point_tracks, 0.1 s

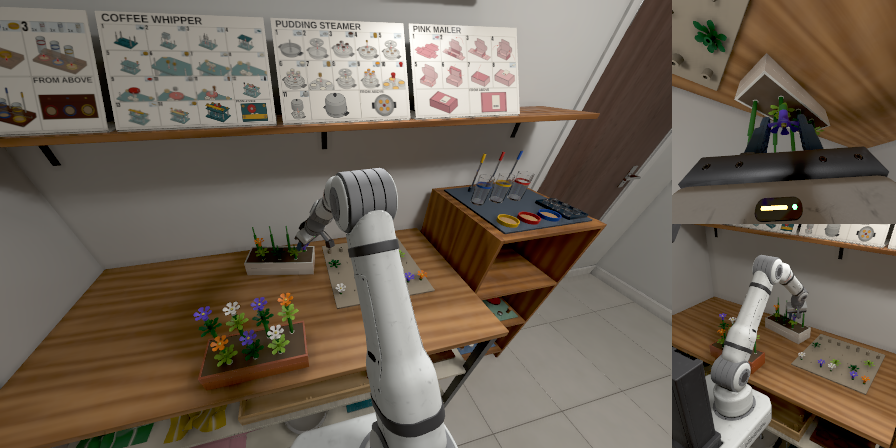R -131 84 900, -39 55 74, -60 46 -65, 38. Base. Camera 765, 0 -83 -56
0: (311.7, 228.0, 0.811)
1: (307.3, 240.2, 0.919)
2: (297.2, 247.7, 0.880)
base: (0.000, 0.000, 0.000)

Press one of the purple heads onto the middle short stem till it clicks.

0: (299.1, 223.5, 0.810)
1: (297.8, 236.2, 0.918)
2: (287.9, 241.4, 0.891)
